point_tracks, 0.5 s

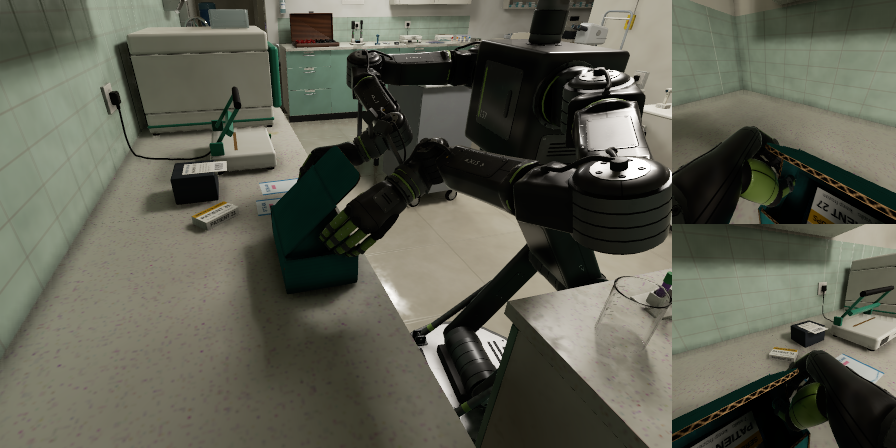R -57 -75 838, -48 88 -6, -81 -41 41, 10, tips 16 37 123, 21 65 126, 4 58 124, -12 56 121, -28 58 110. L -9 20 679, -64 56 53, 43 -31 85, 9, tips 16 -36 123, 20 -62 125, 4 -58 125, -12 -57 122, -28 -55 110. Base. Camera 464, 0 -87 -50
0: (335.3, 141.7, 0.845)
1: (314.6, 191.5, 0.832)
2: (303.9, 186.5, 0.844)
3: (0.016, 0.037, 0.123)
4: (0.021, 0.065, 0.126)
5: (0.004, 0.058, 0.124)
6: (-0.012, 0.056, 0.121)
7: (-0.028, 0.058, 0.110)
10: (377.5, 194.0, 0.616)
11: (333.7, 231.7, 0.691)
12: (326.6, 237.1, 0.667)
13: (0.016, -0.036, 0.123)
14: (0.020, -0.062, 0.125)
15: (0.004, -0.058, 0.125)
16: (-0.012, -0.057, 0.122)
17: (-0.028, -0.055, 0.110)
base: (0.000, 0.000, 0.000)

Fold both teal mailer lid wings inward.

0: (335.1, 142.8, 0.844)
1: (315.5, 193.1, 0.831)
2: (303.9, 187.7, 0.844)
3: (0.015, 0.033, 0.124)
4: (0.021, 0.062, 0.125)
5: (0.005, 0.059, 0.125)
6: (-0.013, 0.055, 0.121)
10: (376.5, 194.0, 0.619)
11: (333.2, 231.9, 0.693)
12: (327.1, 236.5, 0.673)
13: (0.016, -0.039, 0.123)
14: (0.021, -0.059, 0.125)
15: (0.004, -0.054, 0.125)
16: (-0.012, -0.052, 0.122)
17: (-0.028, -0.055, 0.109)
